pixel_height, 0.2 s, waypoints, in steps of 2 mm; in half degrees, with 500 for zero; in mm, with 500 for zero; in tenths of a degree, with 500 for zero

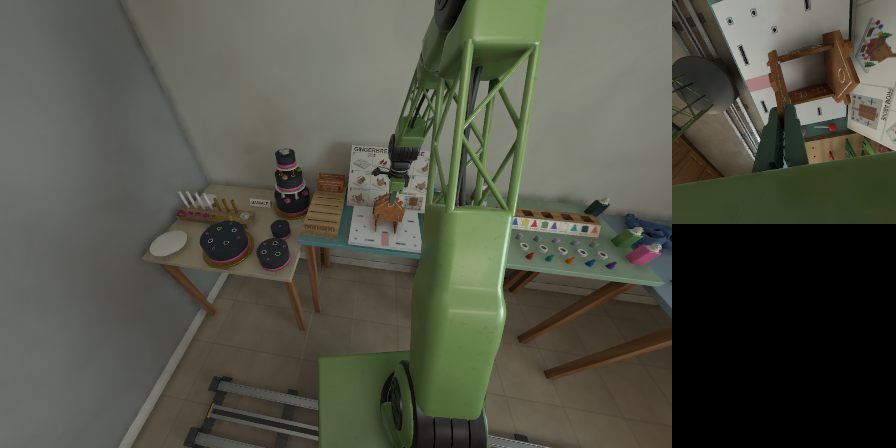R 228 600 710, 0 100 0, 16 0 99, 5. Base. Camera 1632, 0 71 70, 100 0 0

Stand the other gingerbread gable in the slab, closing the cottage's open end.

R389205506500499500495
